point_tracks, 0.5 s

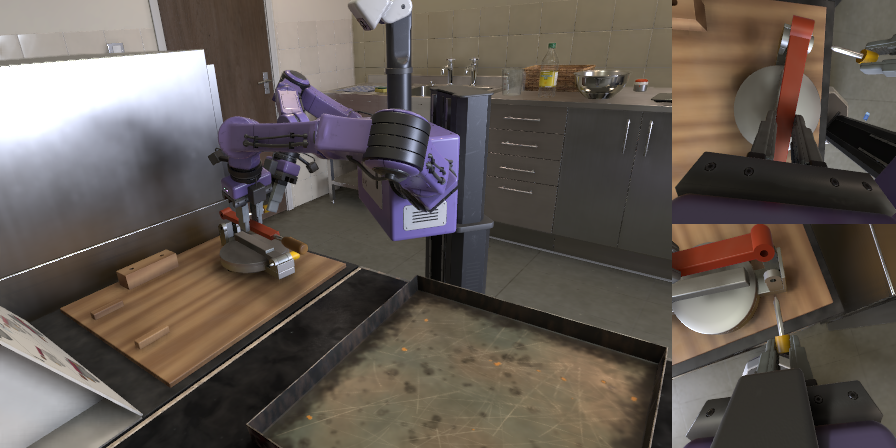R -172 -47 1187, -31 95 6, -66 -26 71, 18. L -190 -6 1021, -4 77 64, 73 -41 55, 23. Base. Camera 489, -6 -92 -39
0: (282.4, 160.6, 1.180)
1: (272.6, 206.6, 1.174)
2: (264.5, 203.2, 1.201)
10: (245.1, 175.2, 0.944)
11: (257.4, 216.4, 1.032)
12: (241.4, 224.2, 1.009)
base: (0.000, 0.000, 0.000)

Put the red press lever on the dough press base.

0: (282.6, 160.6, 1.180)
1: (270.8, 205.8, 1.180)
2: (266.5, 204.0, 1.194)
10: (246.4, 178.3, 0.950)
11: (254.6, 221.1, 1.032)
12: (247.2, 224.7, 1.021)
